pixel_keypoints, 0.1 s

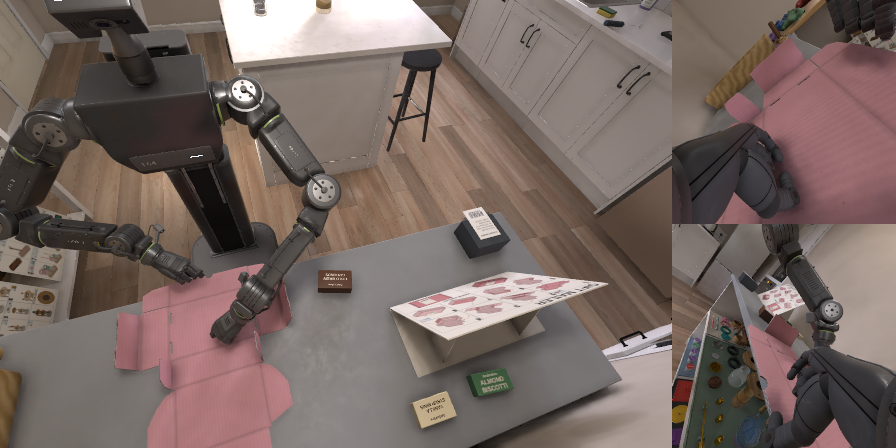R -413 152 882, 29 63 72, 89 10 -44, 28, tips 13 11 90, 13 68 92, 5 37 62, -8 34 55, -18 33 50. L -290 293 830, -7 55 83, 84 -42 35, 6, tips 14 -27 86, 15 -54 87, 5 -37 60, -8 -34 53, -17 -33 48. Base. Camera 1689, 7 -55 -84

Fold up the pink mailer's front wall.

R332543503354575505367580500t500500500i499499500m500500500r500500500l500500500 L386638513399653510393659514t500500502i499502502m500500498r500500498l500500498 B500500500
